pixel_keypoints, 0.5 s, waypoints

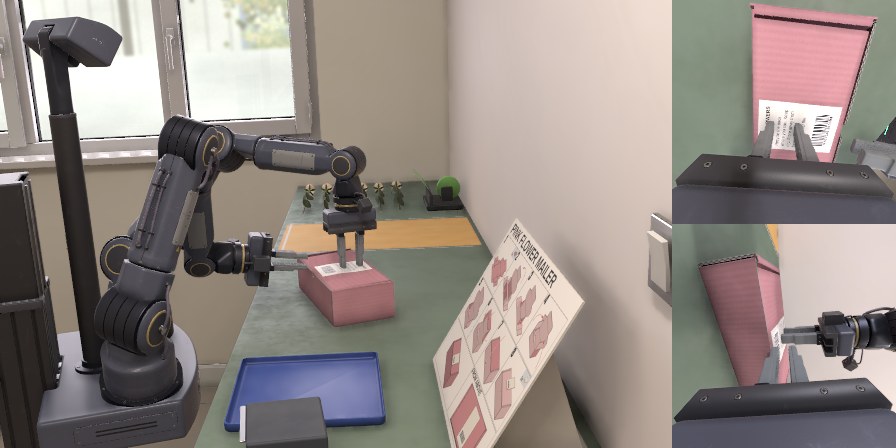R -77 83 1710, 96 6 27, 12 -97 -21, 13. L 34 84 1729, 4 97 24, -95 11 -28, 28. Base. Camera 602, -5 -97 -25

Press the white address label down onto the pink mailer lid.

R409550500462565500463543500 L494476492487556493507552493 B500500500
